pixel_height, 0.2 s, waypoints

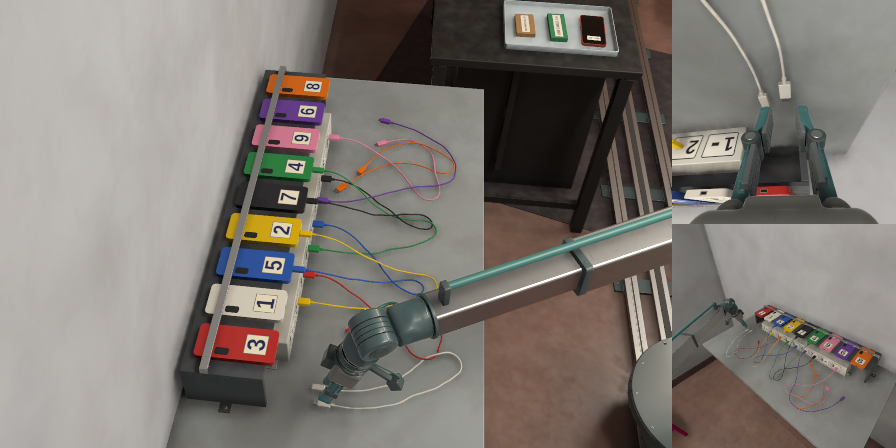R -13 1370 792, -33 94 8, -24 0 -97, 25. Base. Camera 1434, 0 75 66, 100 0 0

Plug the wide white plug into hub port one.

R326393041500497500500 B500500500
